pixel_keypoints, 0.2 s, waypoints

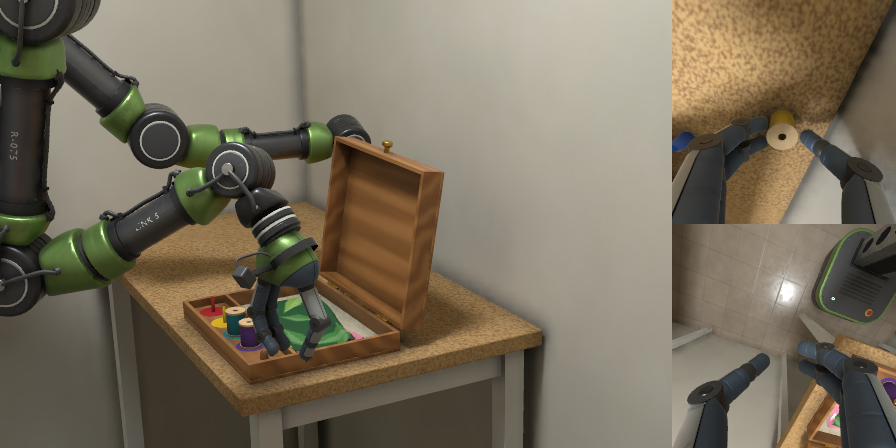R -58 157 1434, 4 96 28, -78 -15 61, 30, tips 0 -24 145, 12 23 146, -12 23 147. L 101 47 2087, 10 97 23, 81 -22 55, 35, tips 0 27 146, 12 -25 147, -12 -25 147. Base. Camera 674, -4 -96 -28

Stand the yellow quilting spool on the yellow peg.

R450548500t500500500i500500500m500500500 L546444500559533498543540502t500491500i500509500m500508500 B500500500
